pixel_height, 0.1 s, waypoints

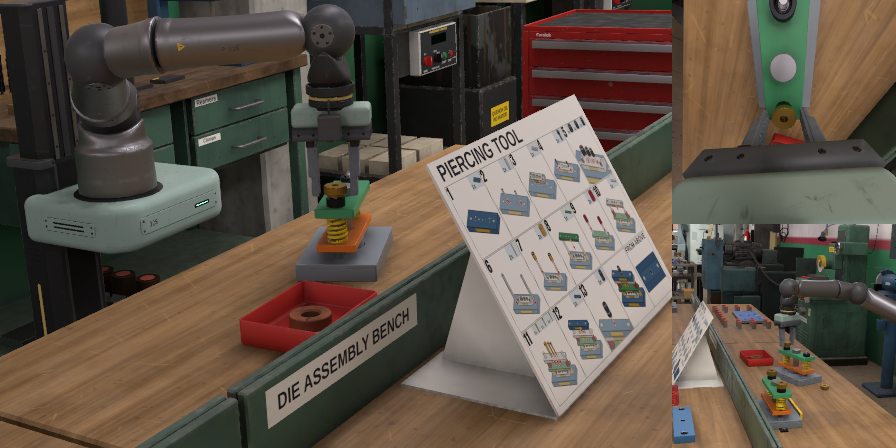R -23 417 1574, 0 100 0, 100 0 -9, 44. Base. Camera 552, -2 29 96, 100 5 0

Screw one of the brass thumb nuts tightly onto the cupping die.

R335185135500428500500 B500500500
